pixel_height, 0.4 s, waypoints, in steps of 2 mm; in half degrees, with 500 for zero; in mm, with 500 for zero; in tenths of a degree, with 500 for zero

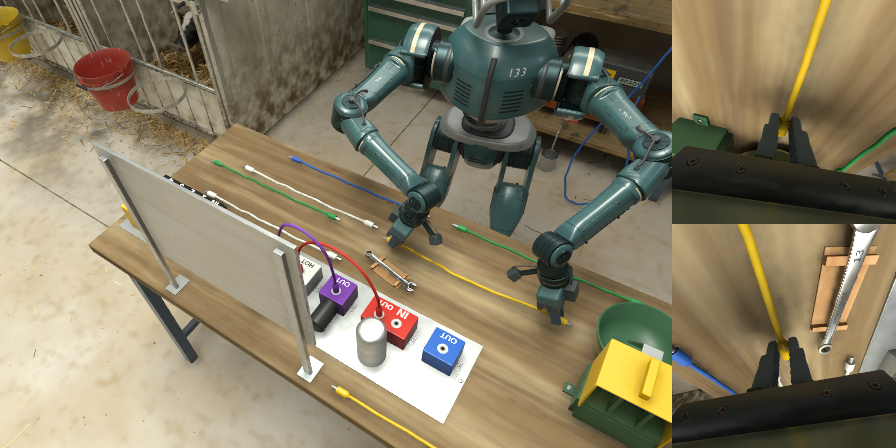R 94 1029 812, -29 94 15, -57 -4 -82, 14. L 453 1030 570, 25 94 -23, 55 6 83, 14. Base. Camera 1889, -5 76 65, 100 6 0

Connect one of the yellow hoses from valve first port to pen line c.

R383214471464506472486 L541289469501494551486
